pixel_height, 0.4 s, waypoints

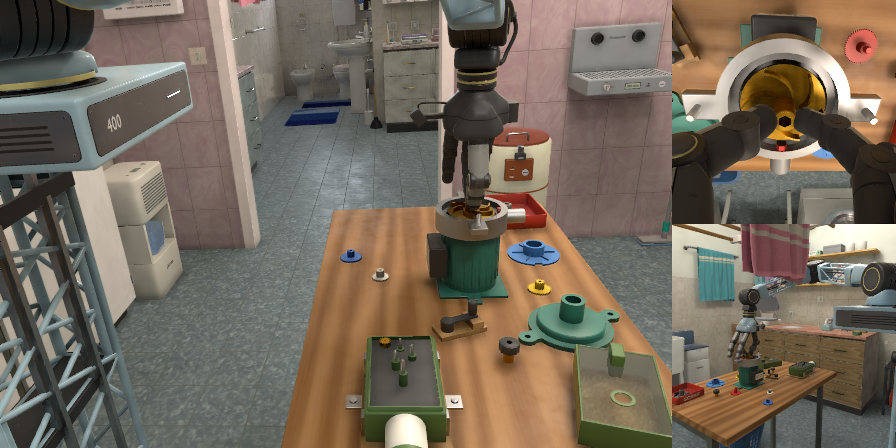R 208 316 831, 0 100 4, 9 -4 100, 11, tips 0 -18 173, 30 98 175, 0 17 177, -30 94 176. Base. Camera 488, -3 39 92, 100 7 0

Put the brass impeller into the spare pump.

R471205149500500500489t500536479i500500500m500445459r500500500
